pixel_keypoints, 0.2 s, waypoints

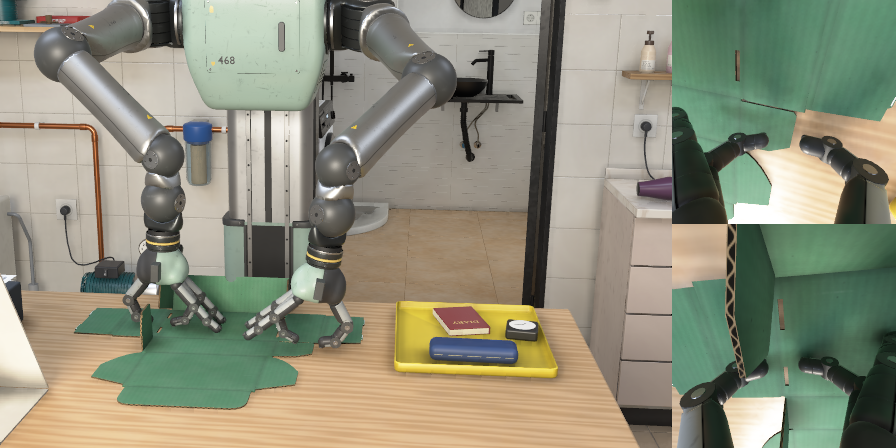R -315 183 1637, -6 97 26, 100 7 -5, 30, tips 0 -25 129, 23 103 129, 0 23 130, -23 104 127. L -48 205 1533, -18 95 25, 98 17 5, 31, tips 0 25 129, 23 -102 130, 0 -24 131, -23 -101 130. Base. Camera 595, 1 -97 -25

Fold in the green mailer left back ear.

R330566503306654503345662503i500485512m500523508r500497502 L483588501488690501455682500t500500500i500500501m500500500r500498499 B500500500
